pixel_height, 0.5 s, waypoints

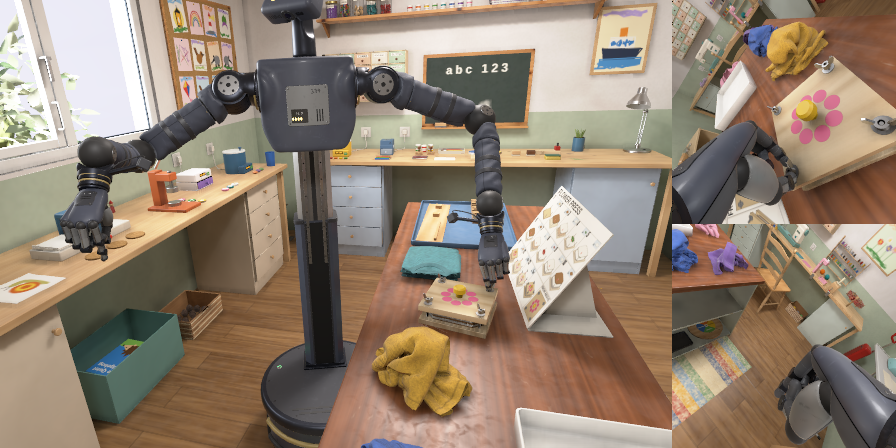R -502 334 805, -1 100 0, 6 0 -100, 0, tips 21 44 80, 17 48 125, 6 43 74, -10 40 66, -22 39 60. L 389 555 1014, 16 99 -5, 35 -1 94, 2, tips 16 -35 123, 16 -60 125, 7 -44 70, -10 -40 62, -21 -39 56. Base. Camera 629, -2 34 94, 100 5 0

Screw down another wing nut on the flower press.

R102254294t500500500i500500500m500500500r500499501l500500500 L489284073499530498501t499501500i500500499m500500499r499499499l500499500 B500500500
